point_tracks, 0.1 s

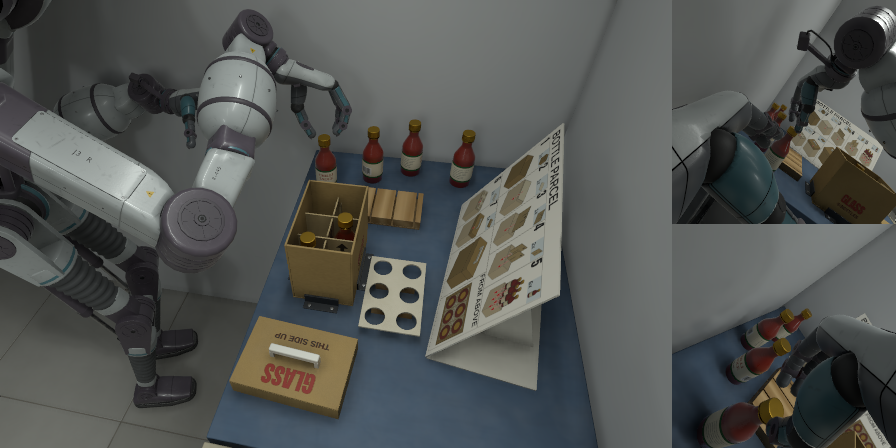R -29 -222 1058, 18 86 47, 98 -19 -3, 37, tips 21 29 153, 30 87 154, 6 87 155. L -291 -233 1119, 47 79 -39, -87 48 -9, 119, tips 21 13 152, 30 -130 154, 6 -130 154. Camera 776, -3 -70 -72
0: (312.0, 74.2, 1.002)
1: (310.3, 129.4, 1.059)
2: (334.7, 124.6, 1.058)
3: (0.021, 0.029, 0.153)
4: (0.030, 0.087, 0.154)
5: (0.006, 0.087, 0.155)
10: (198.5, 94.3, 1.166)
11: (190.4, 140.7, 1.113)
12: (241.5, 114.6, 1.126)
13: (0.021, 0.013, 0.152)
14: (0.030, -0.130, 0.154)
15: (0.006, -0.130, 0.154)

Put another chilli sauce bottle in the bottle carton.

0: (312.7, 83.0, 1.011)
1: (310.9, 137.3, 1.068)
2: (335.3, 132.5, 1.066)
4: (0.030, 0.088, 0.154)
10: (198.4, 94.3, 1.166)
11: (190.4, 140.7, 1.112)
12: (241.4, 114.6, 1.125)
